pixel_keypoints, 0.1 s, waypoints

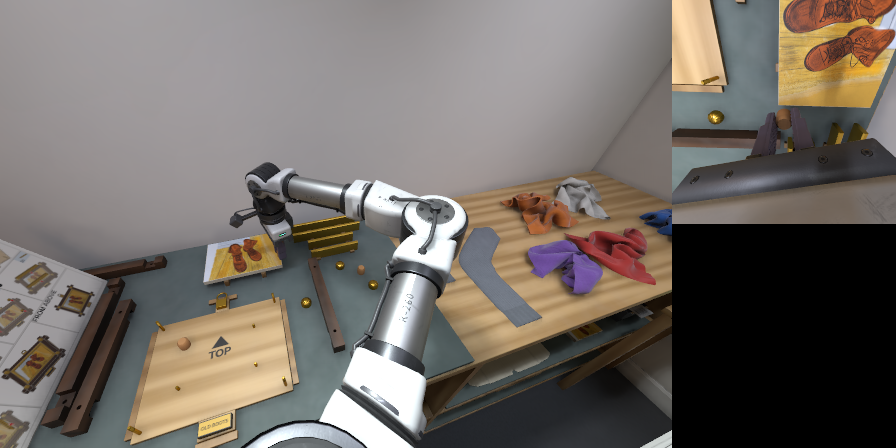R -155 76 696, 1 77 64, -53 -54 66, 20. Base. Camera 1431, 0 -77 -64

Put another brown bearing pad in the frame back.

R422520394434576414431568397 B500500500
